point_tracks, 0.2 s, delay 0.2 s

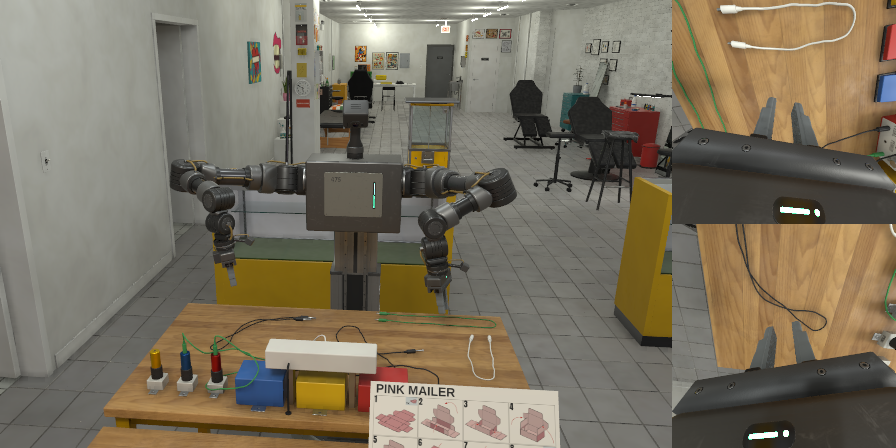R -349 191 1886, 14 94 33, 25 28 -93, 23. L 347 272 1806, 17 96 21, -46 27 -85, 23. Base. Camera 943, 0 -96 -30
0: (224.7, 246.9, 1.847)
1: (231.3, 277.2, 1.906)
2: (232.3, 282.1, 1.866)
10: (437.3, 271.9, 1.781)
11: (440.3, 309.5, 1.788)
12: (444.2, 304.3, 1.824)
base: (0.000, 0.000, 0.000)

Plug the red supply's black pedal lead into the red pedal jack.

0: (224.5, 246.9, 1.847)
1: (231.2, 277.2, 1.906)
2: (232.3, 282.1, 1.866)
10: (417.4, 286.1, 1.772)
11: (424.2, 323.1, 1.782)
12: (424.5, 317.1, 1.822)
